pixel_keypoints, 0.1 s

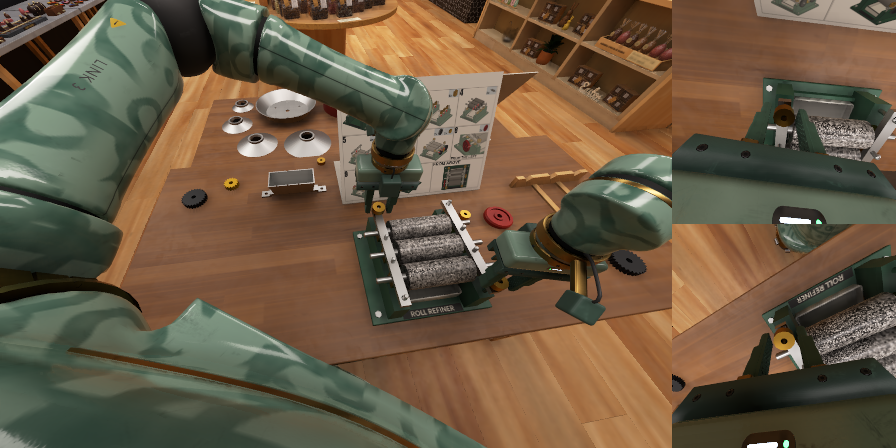R 284 100 388, 0 58 82, -99 -10 7, 35. L 92 -38 486, -1 58 81, 100 0 1, 35. Base. Camera 1320, 0 -58 -82

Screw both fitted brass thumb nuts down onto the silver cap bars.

R717533500674577517648590482 L551406499551466514531480483 B500500500
